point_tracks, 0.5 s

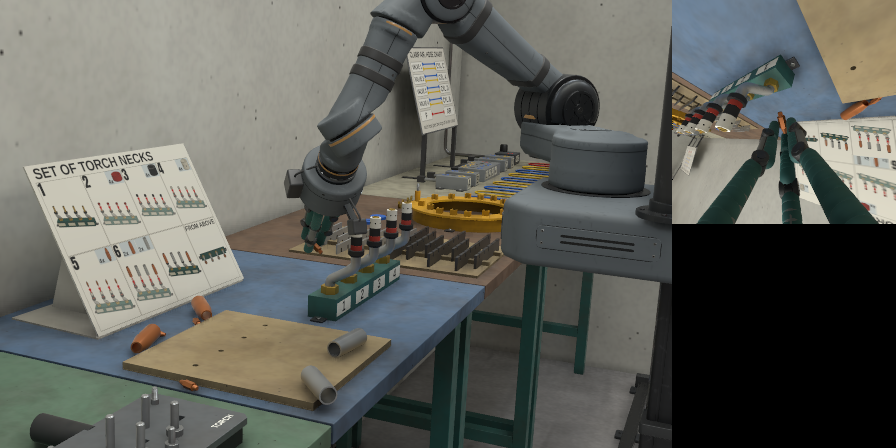R -41 26 1517, -20 56 80, -31 74 -60, 14. Base. Camera 475, 3 -98 -21
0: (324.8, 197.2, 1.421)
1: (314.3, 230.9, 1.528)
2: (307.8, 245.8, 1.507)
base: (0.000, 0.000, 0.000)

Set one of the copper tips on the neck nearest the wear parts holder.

0: (339.1, 195.7, 1.404)
1: (325.6, 213.8, 1.519)
2: (319.1, 222.6, 1.511)
